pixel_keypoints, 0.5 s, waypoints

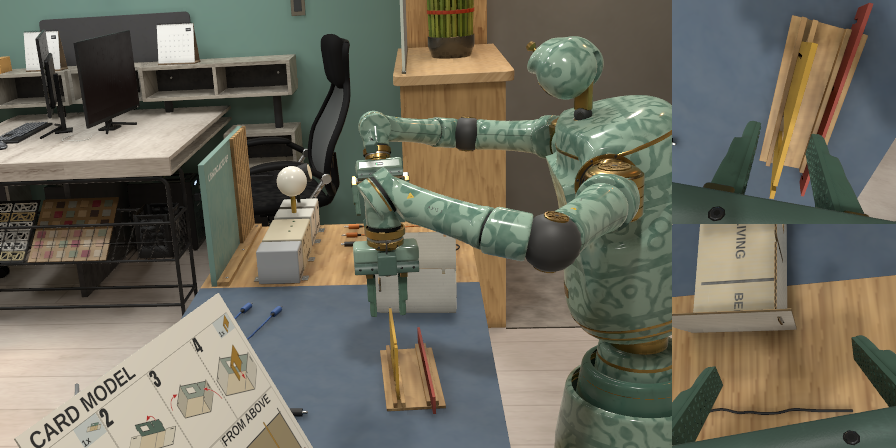R 115 -38 2052, 9 97 -23, -100 9 -4, 110. L 92 148 1491, 6 95 30, 100 -6 -1, 40. Base. Camera 740, -6 -95 -30

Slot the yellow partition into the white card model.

R541405500573472500518479500 L551538501569632501539635501 B500500500
